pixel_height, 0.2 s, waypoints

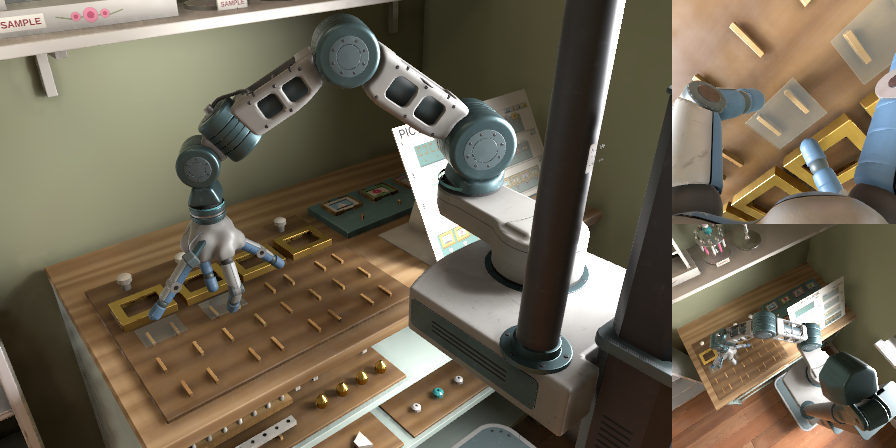R -230 603 854, 1 100 0, -60 0 80, 59, tips 0 -39 158, 124 0 138, 0 39 158, -124 0 138. Base. Camera 645, -2 48 88, 100 4 0

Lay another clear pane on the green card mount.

R221299027499501500500t500501500i500500500m500500500r500500500 B500500500
